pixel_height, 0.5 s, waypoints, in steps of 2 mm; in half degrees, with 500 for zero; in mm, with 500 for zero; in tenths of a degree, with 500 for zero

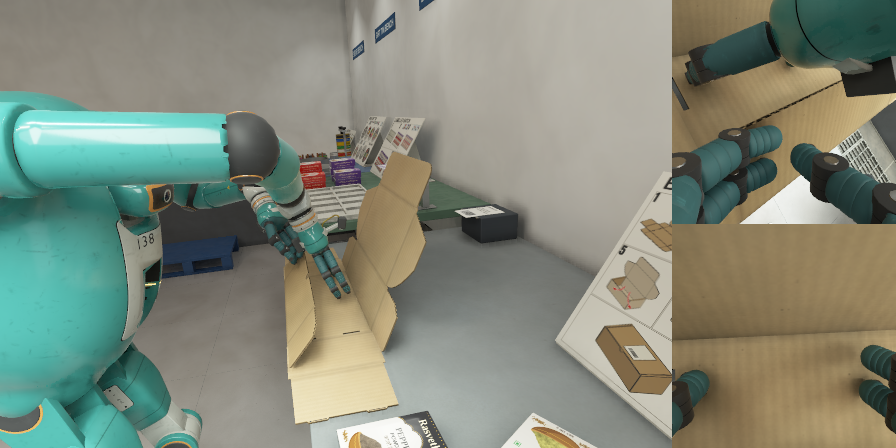R -31 375 794, 37 93 2, 14 -4 -99, 92, tips 0 -55 146, 12 54 147, -12 54 147. L -132 323 837, 44 66 -61, -43 -44 -79, 6, tips 0 13 145, 12 -9 146, -12 -11 147. Base. Camera 1197, -3 29 96, 100 9 0

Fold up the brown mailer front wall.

R336283405499500501501t500497499i500500500m500496501 L300259429505501504502t500499501i500494502m500500500 B500499500
